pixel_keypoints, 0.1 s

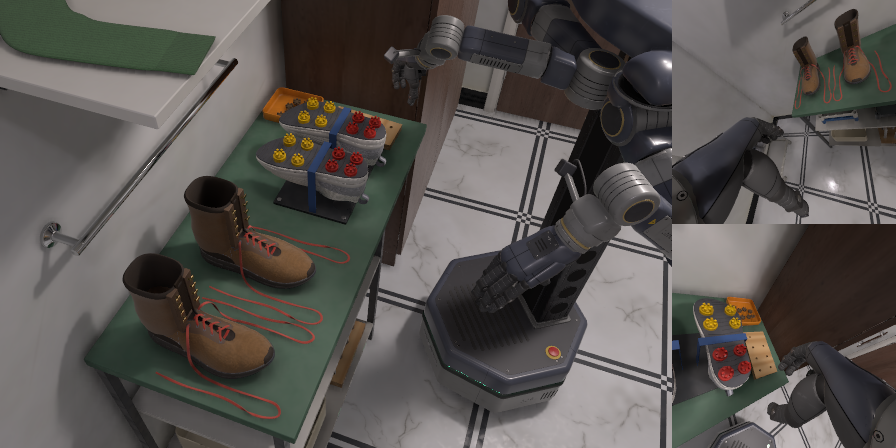R 167 -314 1425, -1 65 76, -31 -72 62, 50, tips 15 14 124, 24 79 126, 7 79 126, -10 40 66, -21 39 60. L 290 102 987, -1 65 76, 97 -17 16, 96, tips 15 12 123, 21 -106 124, 4 -106 125, -13 -107 122, -28 -104 102. Base. Camera 1144, 1 -65 -76

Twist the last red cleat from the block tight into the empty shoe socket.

done
